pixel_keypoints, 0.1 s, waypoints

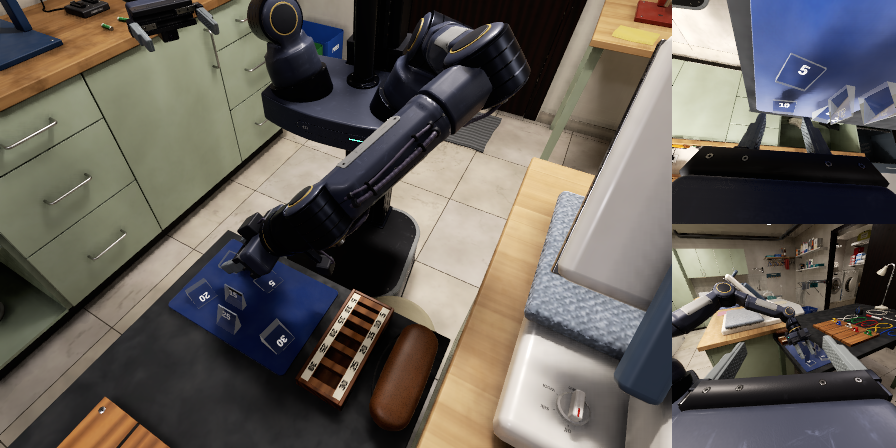R -275 -338 699, 59 64 -48, -80 44 -40, 110. L -168 52 680, -65 27 71, -38 69 -62, 51. Camera 584, -1 -67 -75

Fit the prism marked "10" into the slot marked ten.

R322179500 L440521515
